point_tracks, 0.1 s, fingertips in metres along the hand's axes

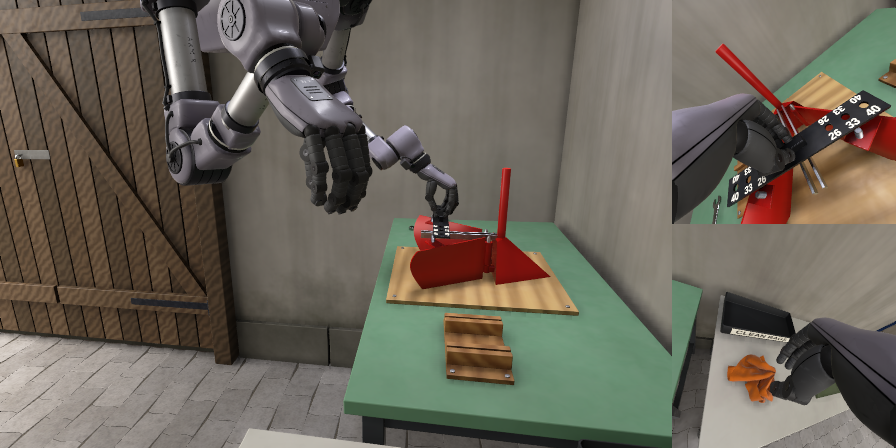R -2 -31 520, 2 96 29, 72 19 -67, 27, tips 15 26 125, 22 68 126, 5 68 125, -13 68 121, -33 69 109. L 292 -30 1251, 4 96 28, -97 -3 23, 6, tips 15 -36 123, 21 -57 126, 5 -57 125, -11 -51 121, -29 -52 109. Base. Camera 516, -3 -96 -29
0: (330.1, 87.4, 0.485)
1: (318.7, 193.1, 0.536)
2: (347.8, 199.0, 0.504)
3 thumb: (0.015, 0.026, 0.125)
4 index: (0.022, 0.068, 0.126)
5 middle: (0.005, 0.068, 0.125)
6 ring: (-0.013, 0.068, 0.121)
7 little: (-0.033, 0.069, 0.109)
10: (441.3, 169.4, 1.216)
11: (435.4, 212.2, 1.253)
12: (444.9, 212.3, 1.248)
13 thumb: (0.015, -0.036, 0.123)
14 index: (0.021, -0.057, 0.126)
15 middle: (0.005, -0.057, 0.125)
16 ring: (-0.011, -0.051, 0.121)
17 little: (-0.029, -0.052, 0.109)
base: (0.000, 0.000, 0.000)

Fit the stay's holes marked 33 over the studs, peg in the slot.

0: (330.3, 87.4, 0.486)
1: (318.8, 193.0, 0.536)
2: (348.2, 199.0, 0.504)
4 index: (0.023, 0.068, 0.126)
6 ring: (-0.013, 0.069, 0.122)
7 little: (-0.033, 0.068, 0.109)
10: (435.7, 169.2, 1.219)
11: (431.7, 212.1, 1.254)
12: (439.0, 212.1, 1.249)
13 thumb: (0.020, -0.071, 0.106)
14 index: (0.019, -0.035, 0.115)
15 middle: (0.005, -0.046, 0.120)
16 ring: (-0.011, -0.047, 0.119)
